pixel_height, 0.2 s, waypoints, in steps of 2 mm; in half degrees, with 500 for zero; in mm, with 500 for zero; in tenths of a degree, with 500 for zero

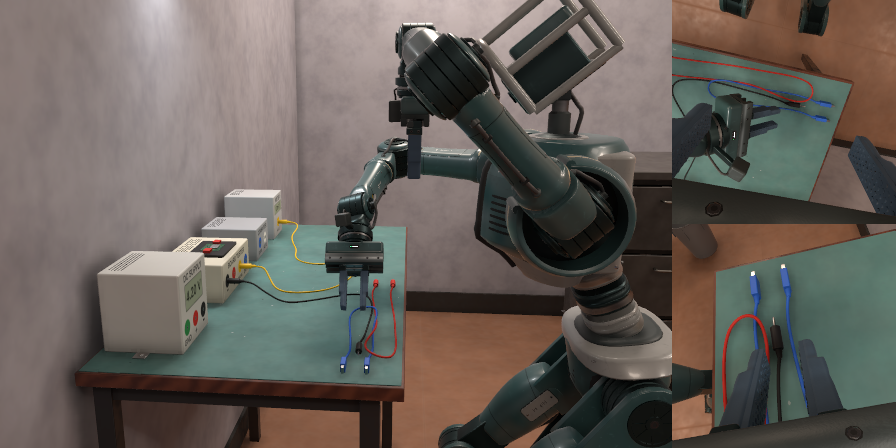R 29 426 1129, -5 70 -71, -100 1 8, 25. L 135 169 1114, 0 100 0, -12 0 -99, 110. Base. Camera 1280, 0 24 97, 100 1 0

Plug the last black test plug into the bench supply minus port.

R356305425500500500500 L413165556 B500500500
